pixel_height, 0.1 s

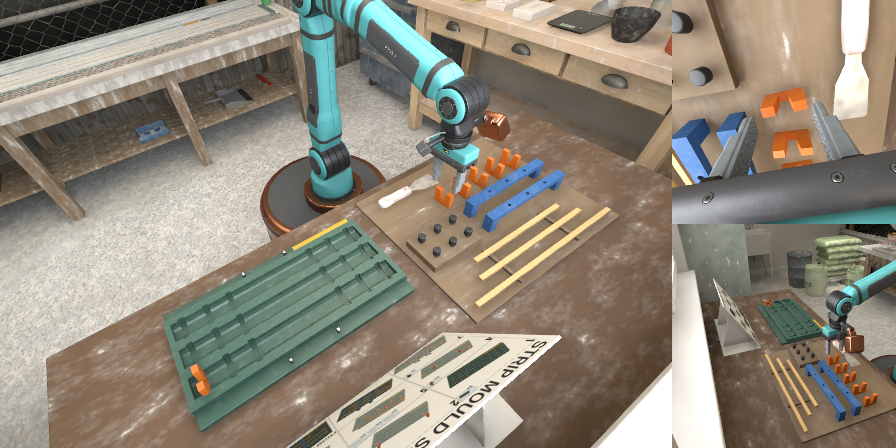R 230 608 676, 0 100 0, -58 0 81, 57. Base. Camera 695, -7 74 67, 100 9 0

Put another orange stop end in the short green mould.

R445184073500500500505 B500500500
